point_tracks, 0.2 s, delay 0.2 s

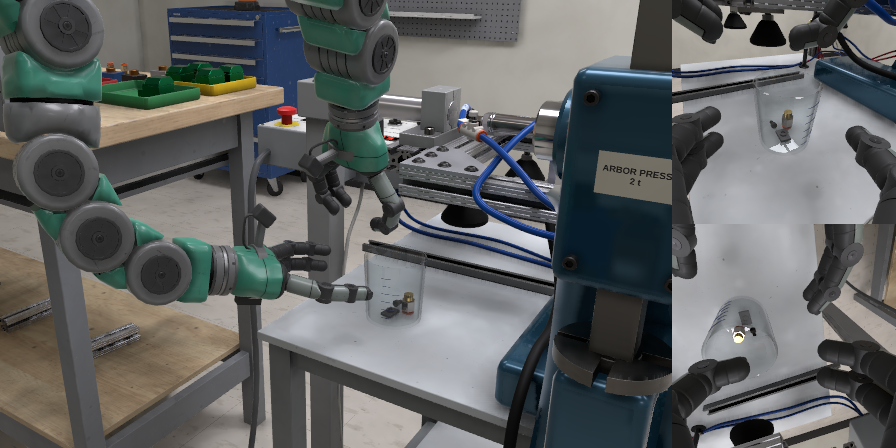R 29 -7 892, 5 79 61, -71 -40 58, 50, tips 0 -34 131, 12 32 132, -12 32 132. L 2 65 876, 88 7 48, 43 31 -84, 103, tips 0 61 146, 12 -59 147, -12 -59 147. Camera 445, 0 -94 -35
0: (353.7, 138.7, 0.819)
1: (376.3, 228.3, 0.872)
2: (338.0, 207.4, 0.912)
3: (0.000, -0.034, 0.131)
4: (0.012, 0.032, 0.132)
5: (-0.012, 0.032, 0.132)
10: (249.9, 270.4, 0.819)
11: (358.7, 292.4, 0.824)
12: (317.0, 256.4, 0.928)
13: (0.000, 0.061, 0.146)
14: (0.012, -0.059, 0.147)
15: (-0.012, -0.059, 0.147)

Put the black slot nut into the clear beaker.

done
